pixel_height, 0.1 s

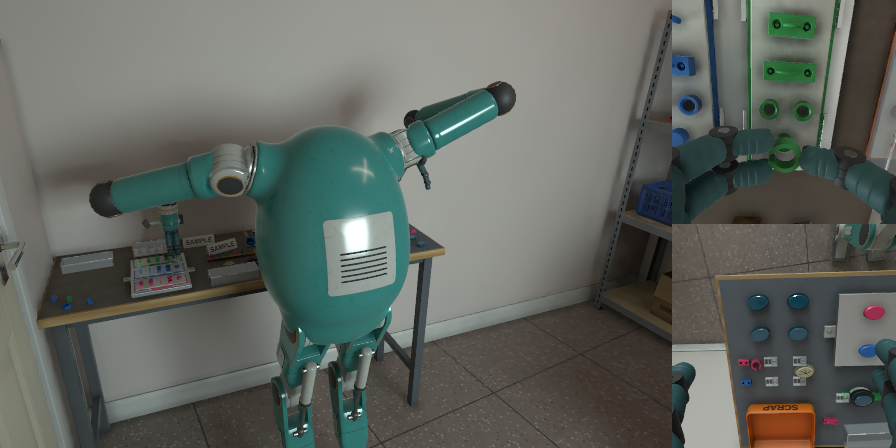R 266 502 1578, 1 100 0, -92 1 -40, 126, tips 0 -75 146, 12 74 147, -12 74 147. L -532 687 1420, 0 100 1, -39 -1 92, 16, tips 0 18 129, 12 -14 130, -12 -15 131. Base. Camera 722, 1 38 93, 100 -1 0

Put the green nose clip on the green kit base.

R409187219i500500500m500500500 L173253030500500500485t500498499i500502499m500503499 B500500500
